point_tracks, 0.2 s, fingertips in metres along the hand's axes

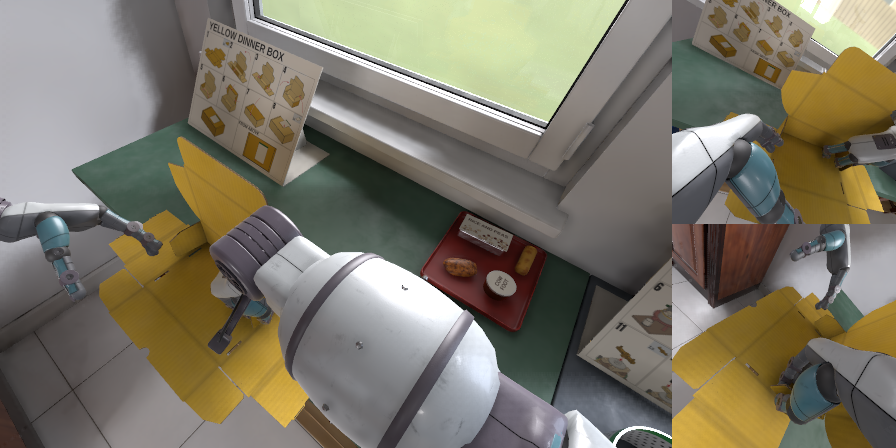R -130 162 571, 28 64 72, -82 -23 52, 16, tips 26 54 150, 31 74 152, 5 108 152. L -383 72 555, 64 76 13, -36 45 -82, 119, tips 22 13 152, 30 -130 153, 6 -130 155. Base. Camera 1347, 6 -65 -76
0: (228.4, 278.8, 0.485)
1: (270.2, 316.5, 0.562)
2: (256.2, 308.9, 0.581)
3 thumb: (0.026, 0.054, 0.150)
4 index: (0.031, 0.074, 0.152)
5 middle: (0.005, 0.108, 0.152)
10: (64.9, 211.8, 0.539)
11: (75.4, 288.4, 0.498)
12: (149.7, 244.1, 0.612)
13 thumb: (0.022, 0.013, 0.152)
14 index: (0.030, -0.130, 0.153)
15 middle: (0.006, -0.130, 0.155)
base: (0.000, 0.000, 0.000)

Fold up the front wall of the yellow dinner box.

0: (229.8, 281.0, 0.497)
1: (268.6, 317.7, 0.575)
2: (260.6, 313.5, 0.586)
3 thumb: (0.029, 0.081, 0.137)
4 index: (0.030, 0.056, 0.144)
5 middle: (0.006, 0.121, 0.154)
10: (51.0, 222.9, 0.506)
11: (74.6, 305.7, 0.493)
12: (145.7, 246.8, 0.589)
13 thumb: (0.021, 0.013, 0.152)
